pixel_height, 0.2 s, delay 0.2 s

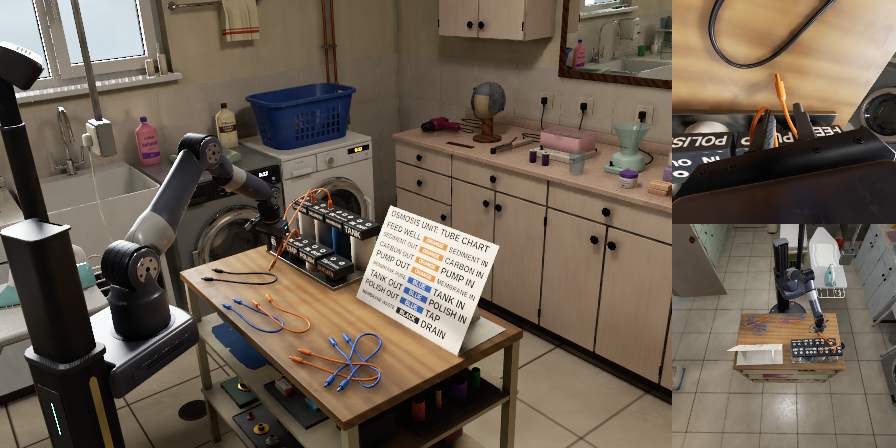R -265 861 1938, -2 97 25, -88 -13 46, 28. Base. Camera 935, -2 37 93, 100 6 0

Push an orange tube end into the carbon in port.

R270236122505501486499 B500500500
